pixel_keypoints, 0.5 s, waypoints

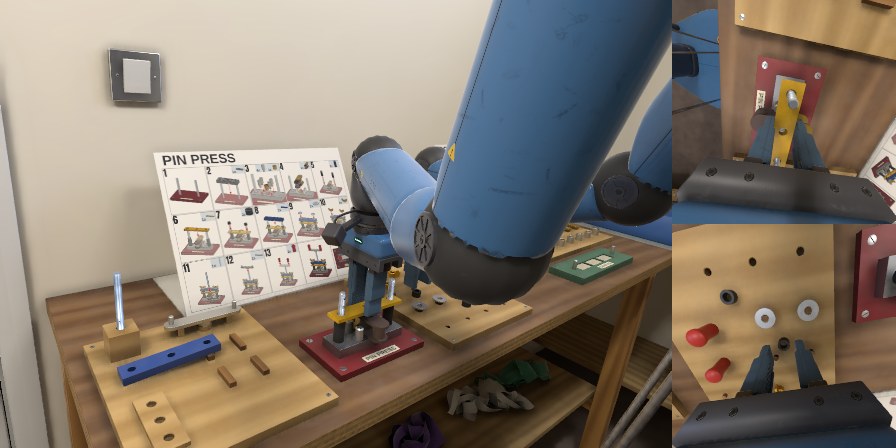R 163 108 885, -7 95 30, -79 13 -60, 32. L 45 124 705, -7 95 30, -61 -28 74, 28. Base. Camera 1204, 7 -95 -30

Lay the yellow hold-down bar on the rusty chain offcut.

R587505504 L535509501515604508540628493 B500500500
